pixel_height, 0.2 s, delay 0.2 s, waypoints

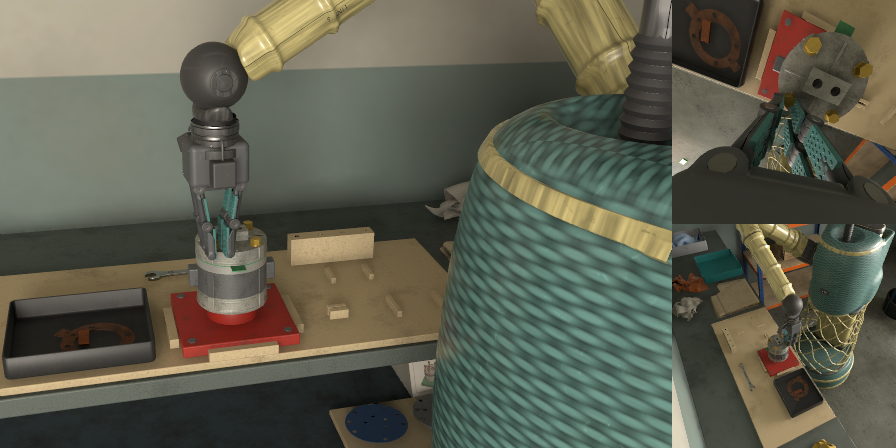R -151 465 1041, -1 100 0, 93 1 37, 12. Base. Camera 642, 1 38 92, 100 -3 0

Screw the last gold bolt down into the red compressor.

R203239177499607499495 B500500500
